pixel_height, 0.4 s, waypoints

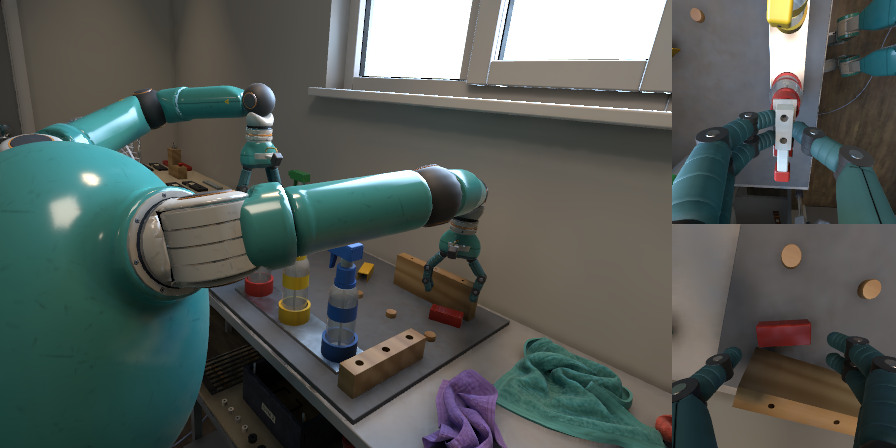R 306 412 847, -1 100 0, -89 -1 45, 85, tips 0 -52 146, 12 50 147, -12 51 147. L -162 259 924, 3 100 2, -77 4 -63, 11, tips 0 14 145, 12 -14 146, -12 -13 146. Base. Camera 510, 2 31 95, 100 -8 0

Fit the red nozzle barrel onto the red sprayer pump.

R447303057500500500494t500503500i500497500m500496500 L259201252500500500508t500505500i500495500m500495500 B500500500
